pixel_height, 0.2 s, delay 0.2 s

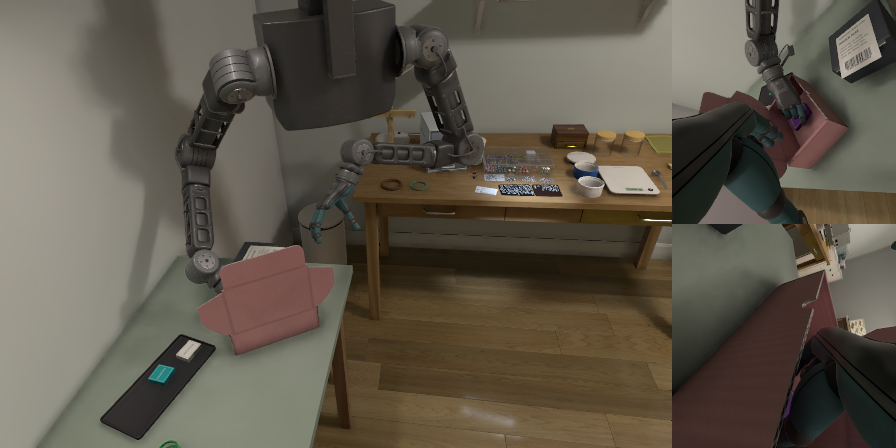R -269 907 893, 22 82 -53, 93 -1 38, 33, tips 15 13 124, 15 77 125, 6 45 63, -10 43 56. L -51 722 1041, 17 91 -38, 92 -2 38, 96, tips 15 12 123, 21 -106 124, 4 -106 125, -13 -107 122. Base. Camera 925, -4 55 83, 100 7 0

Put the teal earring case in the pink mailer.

R260316044500500500508t500496500i500507500m500499508r500497508 L336231203 B500500500
